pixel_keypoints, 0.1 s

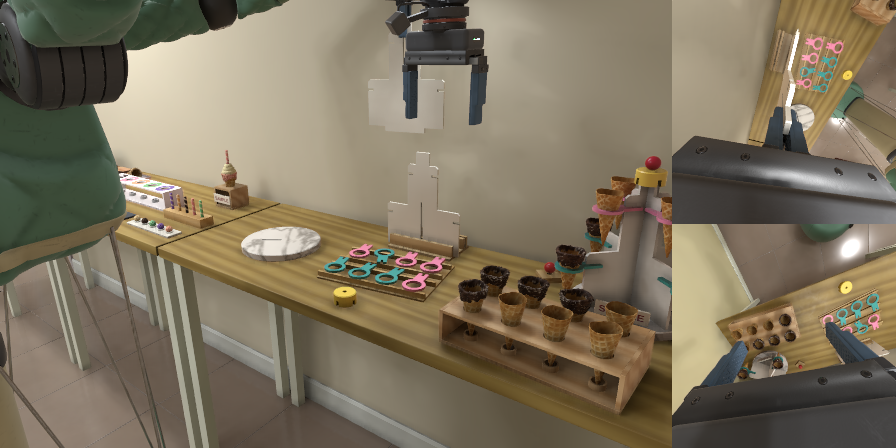R 164 -171 799, 4 94 33, -67 -22 70, 110. L 169 -472 1270, 5 94 34, -57 30 -76, 5. Base. Camera 555, -4 -94 -33

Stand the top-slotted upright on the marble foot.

R606210499640338499572330499 L547135502545208504548208500 B500500500
